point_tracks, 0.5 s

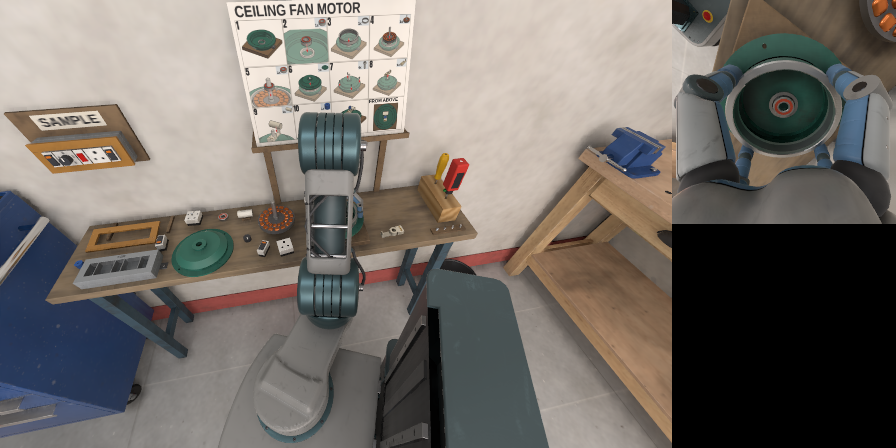R 0 -40 891, -1 64 77, 6 -76 64, 144, tips 0 -80 158, 81 0 158, 0 83 158, -82 0 158. Base. Head -78 48. Camera 706, 0 -67 -74
0: (335.1, 184.8, 0.799)
1: (333.3, 230.1, 0.839)
2: (336.3, 194.6, 0.943)
3: (0.000, -0.080, 0.158)
4: (0.081, 0.000, 0.158)
5: (0.000, 0.083, 0.158)
6: (-0.082, 0.000, 0.158)
base: (0.000, 0.000, 0.000)
head: (-1.360, 0.831)

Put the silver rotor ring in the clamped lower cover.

0: (335.1, 186.7, 0.804)
1: (333.4, 229.9, 0.848)
2: (336.2, 197.6, 0.944)
3: (0.000, -0.048, 0.159)
4: (0.032, 0.004, 0.157)
5: (-0.002, 0.030, 0.157)
6: (-0.032, 0.004, 0.157)
head: (-1.358, 0.831)
